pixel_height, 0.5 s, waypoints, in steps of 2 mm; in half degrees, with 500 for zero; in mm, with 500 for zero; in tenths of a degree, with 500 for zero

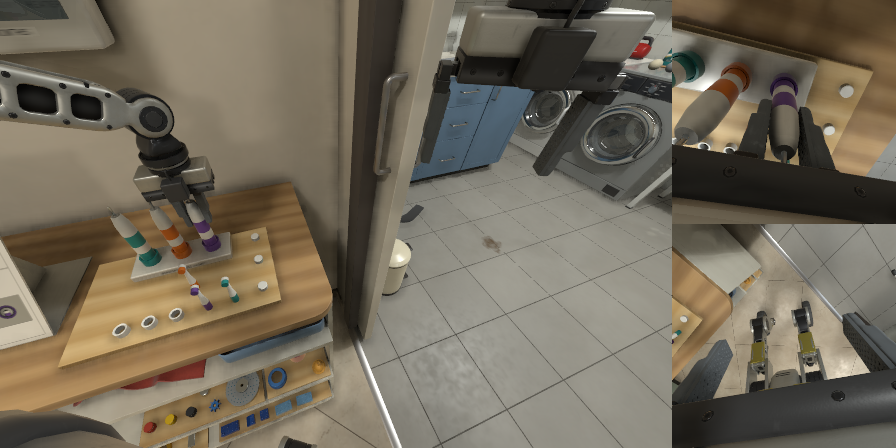R 162 135 245, 0 100 0, 98 0 -22, 110. L -283 346 372, 0 100 0, 94 0 33, 25. Base. Camera 1304, 0 70 72, 100 0 0

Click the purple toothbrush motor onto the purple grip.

R483155584 L196215482500500500475
